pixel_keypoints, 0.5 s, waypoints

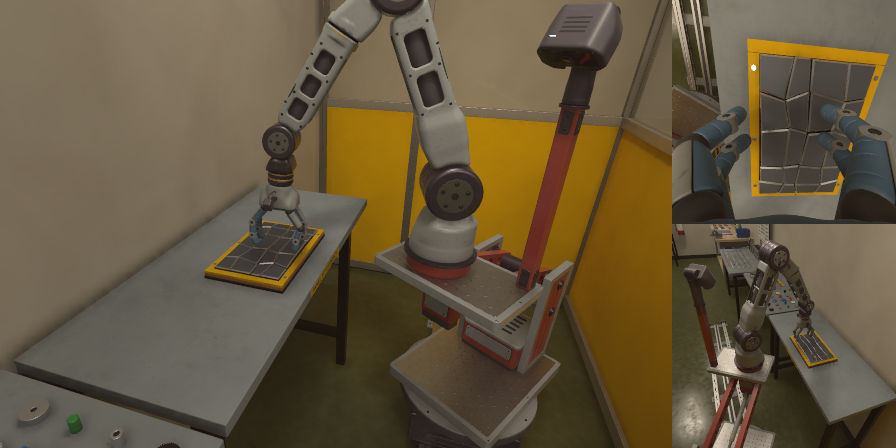R -145 39 981, -10 91 41, -98 -16 13, 82, tips 19 -49 146, 18 49 147, -18 49 147, -18 -49 147. Base. Camera 546, 2 -90 -43

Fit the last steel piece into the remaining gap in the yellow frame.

R425428481454504470399495479t500479500i500522500m500522500r500478500 B500500500
